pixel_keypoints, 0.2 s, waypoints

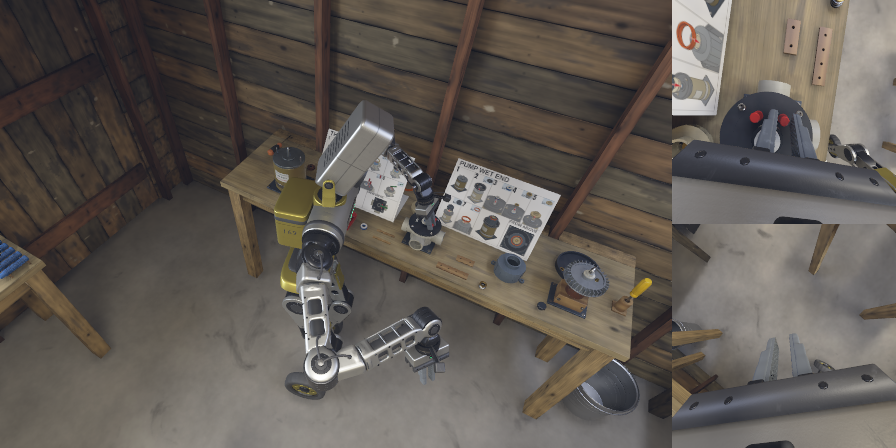R 257 431 1137, 12 87 49, -91 29 -29, 17. L 391 4 1658, 30 78 55, -56 61 -56, 19. Base. Camera 1352, 2 -67 -75

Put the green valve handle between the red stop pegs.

R589681500 L590451481593491481597483482 B500500500
